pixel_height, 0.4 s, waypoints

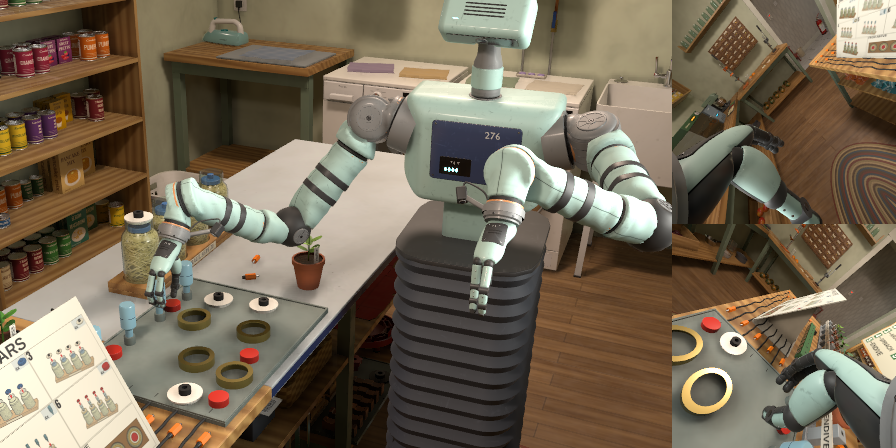R -323 756 1404, 0 100 0, -42 0 -91, 29, tips 13 18 104, 18 61 105, 3 60 105. L 242 579 1107, 0 100 0, 34 0 94, 81, tips 13 10 103, 18 -89 104, 3 -90 105. Base. Camera 901, 1 39 92, 100 -2 0

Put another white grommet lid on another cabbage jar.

R182365076499468501499t500500500m500499500 L481293322500500500500 B500500500
